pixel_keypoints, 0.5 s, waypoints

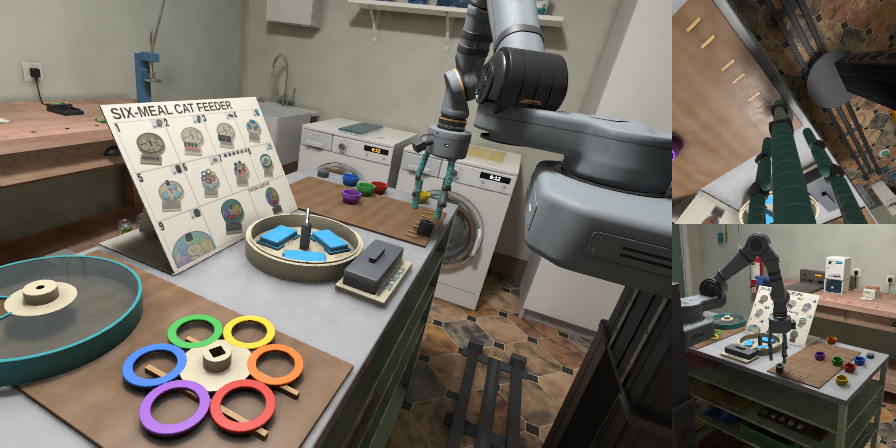R 241 -42 1008, -14 91 39, 95 24 -22, 64. Base. Camera 409, 13 -91 -39

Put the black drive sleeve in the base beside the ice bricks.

R602431519574491517607502519 B500500500
